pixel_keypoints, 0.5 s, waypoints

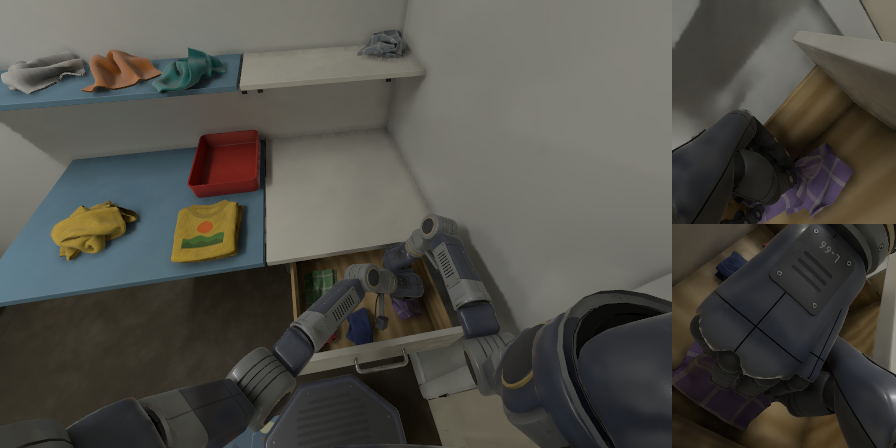R 198 158 814, 23 49 84, -95 28 9, 0, tips 19 44 124, 20 59 124, 8 52 126, -13 50 121, -27 52 109. L 215 217 766, 19 45 87, -98 16 13, 0, tips 13 -33 124, 17 -47 124, 4 -46 126, -12 -47 122, -27 -49 109. Base. Head -10 52. Camera 1410, -1 -61 -79

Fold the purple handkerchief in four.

R562544473566565476560567477t502536478i500481492m497487493r500500500l500500500 L575586470569601474576600474t504481494i502511495m501506497r500500500l500500500 B500500500
